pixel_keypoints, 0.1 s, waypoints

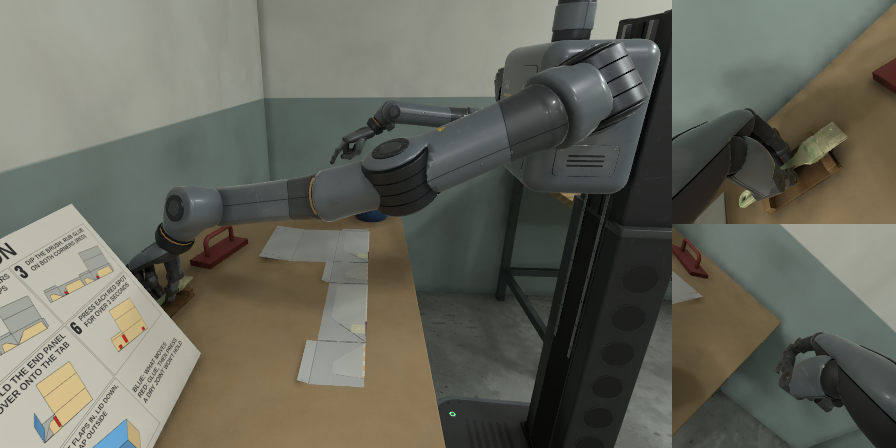R 50 -210 1379, -17 92 36, -99 -15 -6, 0, tips 35 77 94, 30 110 121, 6 40 65, -13 37 59. L -337 140 777, 2 93 37, 98 6 -20, 7, tips 17 -34 123, 24 -58 125, 6 -58 124, -14 -43 56. Base. Camera 440, -1 -93 -37

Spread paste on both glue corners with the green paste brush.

R520356499516409500510407500t501500501i500500500m500500500r500500500 L316520501332605501322604499t501491497i500506498m500504498r500501500 B500500500
